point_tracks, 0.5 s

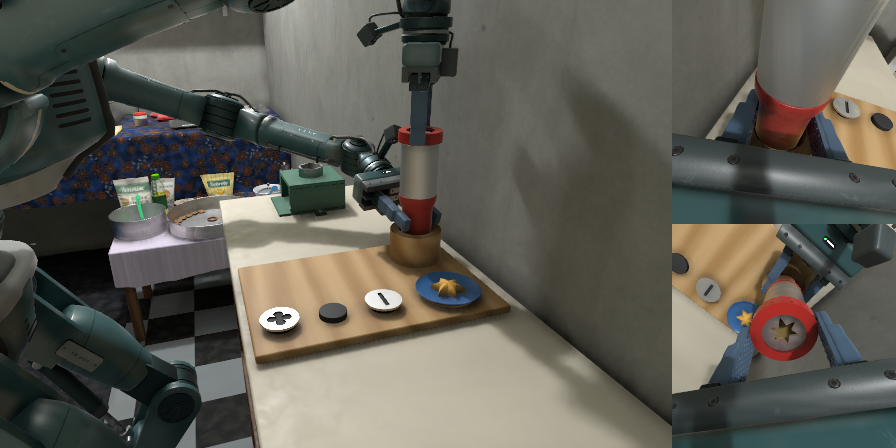R 123 -136 669, 2 92 39, 26 -38 89, 64. L 130 -9 716, 43 56 -71, -90 19 -39, 47. Base. Camera 352, -3 -92 -39
0: (423.9, 41.7, 0.623)
1: (416.5, 136.0, 0.632)
2: (422.2, 124.7, 0.706)
10: (379.7, 179.6, 0.801)
11: (399.8, 221.4, 0.703)
12: (435.3, 213.6, 0.729)
base: (0.000, 0.000, 0.000)

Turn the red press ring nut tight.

0: (424.0, 42.8, 0.623)
1: (394.1, 132.6, 0.662)
2: (444.1, 129.3, 0.677)
10: (379.8, 179.9, 0.801)
11: (402.1, 221.4, 0.705)
12: (433.3, 214.5, 0.728)
